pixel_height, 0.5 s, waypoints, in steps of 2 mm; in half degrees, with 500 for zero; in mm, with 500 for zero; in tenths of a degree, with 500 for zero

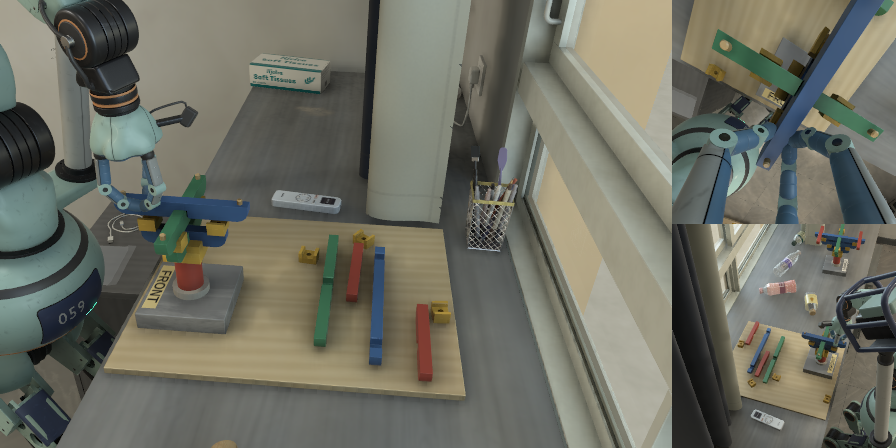R -270 462 767, 7 100 5, -8 5 -100, 11, tips 0 -18 145, 5 10 141, -5 10 141. Base. Camera 1466, 2 54 84, 100 -3 0

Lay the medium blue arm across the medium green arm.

R144206497500500500507t500529481i477480477m522481478
